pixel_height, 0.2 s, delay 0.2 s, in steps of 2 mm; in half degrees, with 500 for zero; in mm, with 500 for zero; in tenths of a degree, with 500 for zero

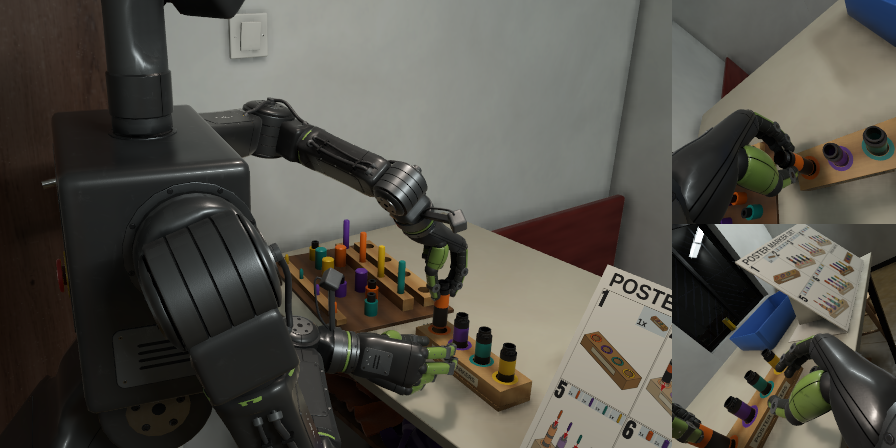R 159 556 939, 67 28 69, 72 -1 -70, 32, tips 15 23 124, 23 70 126, 6 71 125, -10 40 66, -21 39 60. L 189 533 1089, -1 100 0, -76 -1 -65, 16, tips 16 -31 124, 24 -62 125, 6 -62 126, -10 -43 56, -22 -42 51. Base. Camera 1405, 1 36 93, 100 -2 0

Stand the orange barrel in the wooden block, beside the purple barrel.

R434346425500500500501t500500500m500500500r500500500l500500500 L442295431500500499485t501486496i499506498m500509497r500500500l500500500 B500500500
